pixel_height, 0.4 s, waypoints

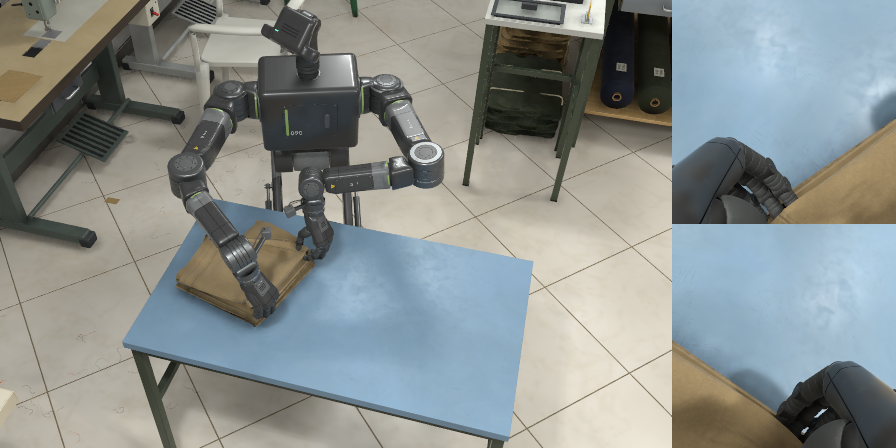R -214 1494 1258, -32 87 37, 78 47 -42, 19, tips 12 27 124, 21 61 125, 4 63 125, -13 63 122, -27 64 109. L -101 1494 1429, -47 87 15, -70 -47 54, 18, tips 14 -29 124, 21 -62 125, 4 -62 125, -13 -62 122, -28 -64 109. Base. Camera 1565, -1 70 72, 100 1 0

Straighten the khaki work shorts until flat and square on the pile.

R258299073500500500513t502495500i501509500m500507500r500508500l500508500 L304251072500500500510t501503500i500495500m500495500r500495500l500494500 B500500500
